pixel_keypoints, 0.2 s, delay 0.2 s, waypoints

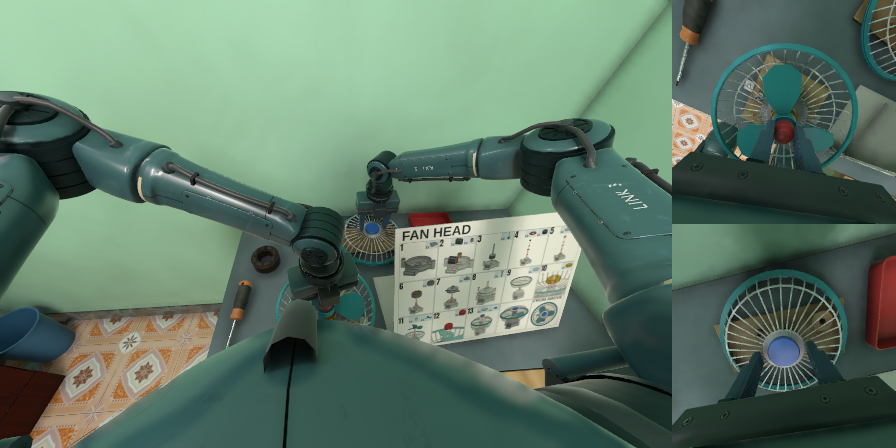R 113 4 686, 1 67 75, 100 -6 5, 60. L -22 155 452, 0 67 75, 95 -23 21, 26. Base. Head -8 48. Camera 1366, 0 -67 -74

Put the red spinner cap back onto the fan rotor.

R540458506523504505547501505 L486567500493610494483615506 B500501500
